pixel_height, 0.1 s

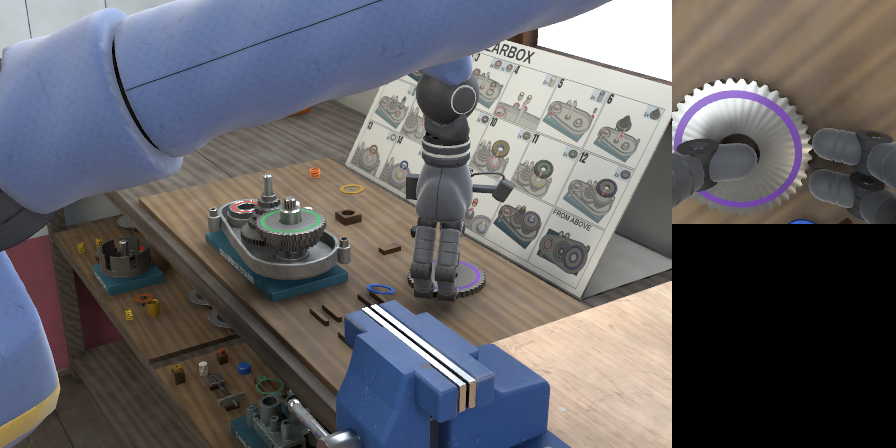R 128 575 1104, 0 100 0, -28 0 -96, 36, tips 0 -30 159, 15 28 161, -15 29 160. Base. Camera 597, -1 40 92, 100 2 0

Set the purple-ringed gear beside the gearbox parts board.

R441287017500500500500t500500500i500500500m500500500 B500500500
